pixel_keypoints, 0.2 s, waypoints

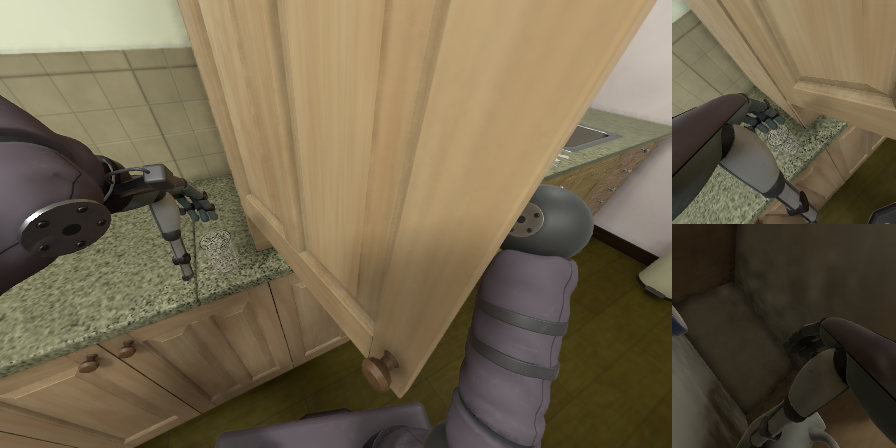R 18 -316 762, -29 -31 91, -47 -78 -42, 114, tips 15 -25 137, 21 109 141, 3 109 141, -12 110 136, -28 107 120. L -230 28 405, 13 72 69, 13 67 -73, 114, tips 15 24 137, 21 -109 141, 4 -109 140, -13 -110 136, -28 -111 118. Camera 1423, 0 -76 -65

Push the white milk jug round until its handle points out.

R514343520512376516494317520t500500500i500500500m500500500r499501500l500504498 L317434500
